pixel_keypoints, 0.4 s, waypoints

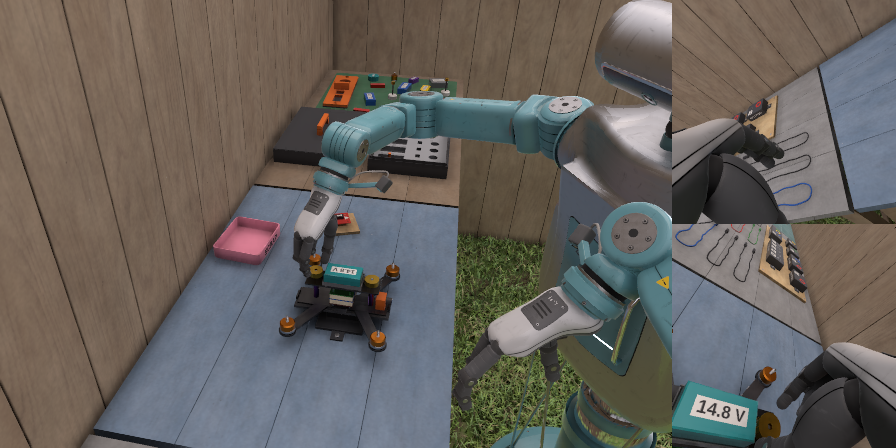R -36 73 1018, -1 83 55, -61 43 -66, 21, tips 15 22 125, 15 71 125, 6 44 74. L 202 186 657, -1 83 55, 97 -13 22, 96, tips 15 12 123, 21 -106 124, 4 -106 125. Base. Camera 744, 1 -83 -55

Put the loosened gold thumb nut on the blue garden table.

R478482507485558505473572509t500500500i500500500m500500500 L690620500713721500625749500 B500499500
